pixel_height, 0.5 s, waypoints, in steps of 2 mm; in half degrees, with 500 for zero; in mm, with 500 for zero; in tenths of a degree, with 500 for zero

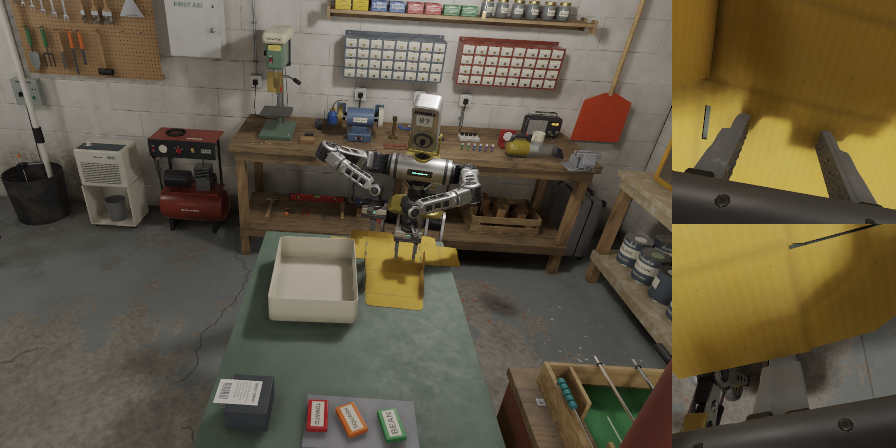R 219 1072 1784, -2 99 -15, -99 0 10, 0. L 339 1050 1565, -1 99 -11, -100 0 9, 61. Base. Camera 1926, 2 50 86, 100 -5 0

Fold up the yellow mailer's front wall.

R372226444487500501500 L403258429501501500501 B500500500
